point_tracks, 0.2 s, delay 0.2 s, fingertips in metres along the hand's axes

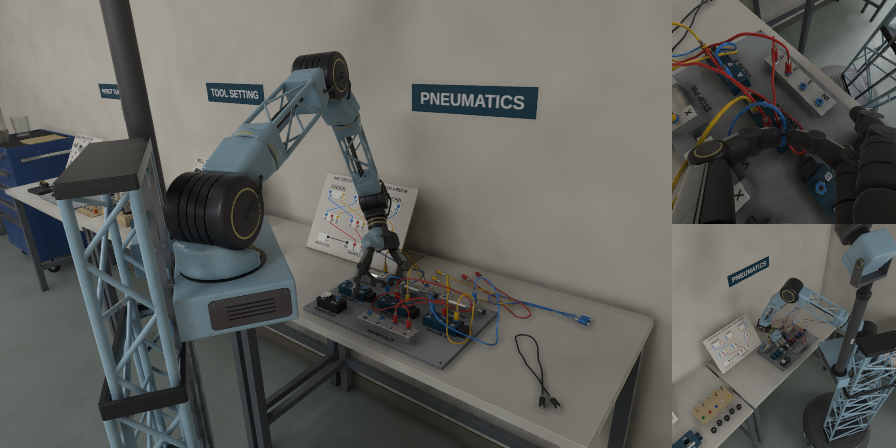R 149 180 1466, 12 93 -34, -99 10 -7, 5, tips 0 -15 159, 30 94 176, 0 12 161, -30 94 176. Camera 795, -6 -93 -37
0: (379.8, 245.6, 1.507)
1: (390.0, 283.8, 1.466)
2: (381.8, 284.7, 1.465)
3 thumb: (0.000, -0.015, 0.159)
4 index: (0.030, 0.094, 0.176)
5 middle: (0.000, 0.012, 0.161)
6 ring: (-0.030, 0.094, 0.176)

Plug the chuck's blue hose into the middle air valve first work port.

0: (378.1, 248.1, 1.504)
1: (387.6, 286.6, 1.464)
2: (380.8, 287.4, 1.462)
3 thumb: (0.000, -0.007, 0.154)
5 middle: (0.000, -0.001, 0.154)
6 ring: (-0.030, 0.094, 0.177)
